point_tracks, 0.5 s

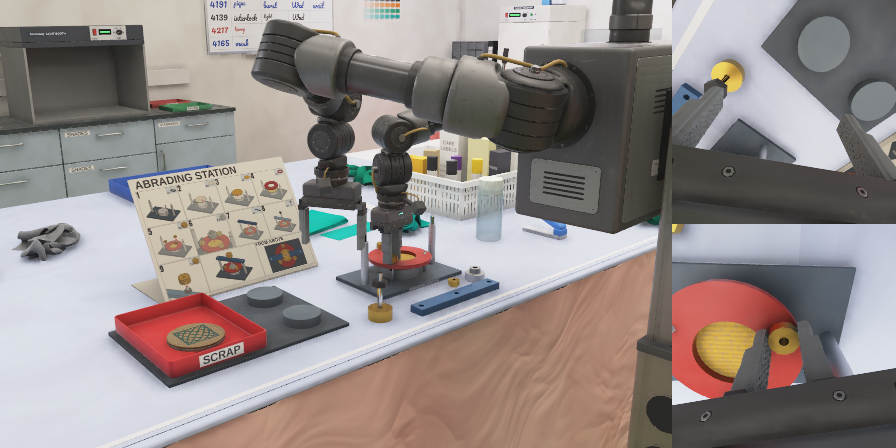R 129 75 1625, 2 96 27, -60 23 -76, 27. L -7 34 1427, 1 96 28, -93 -9 36, 110. Base. Camera 596, -2 -96 -28
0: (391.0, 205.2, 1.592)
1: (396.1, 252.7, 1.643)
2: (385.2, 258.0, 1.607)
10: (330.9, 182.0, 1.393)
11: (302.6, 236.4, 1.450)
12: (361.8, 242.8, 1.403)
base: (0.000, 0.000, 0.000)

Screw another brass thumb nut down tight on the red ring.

0: (391.4, 205.1, 1.594)
1: (398.9, 251.9, 1.649)
2: (383.0, 258.6, 1.604)
10: (331.1, 182.0, 1.394)
11: (302.8, 236.4, 1.450)
12: (362.0, 242.8, 1.404)
